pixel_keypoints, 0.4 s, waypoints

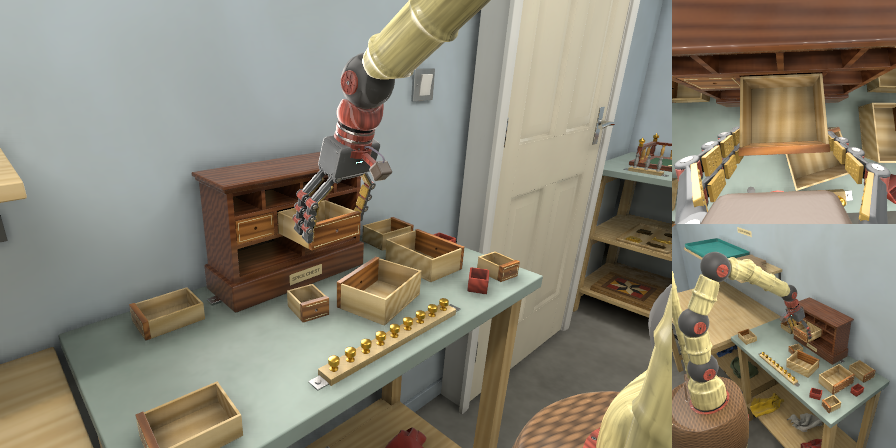R -8 2 834, -20 79 58, 77 -23 59, 118. Base. Camera 462, 0 -94 -35

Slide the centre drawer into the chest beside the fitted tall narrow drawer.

R505416506465509511517487502
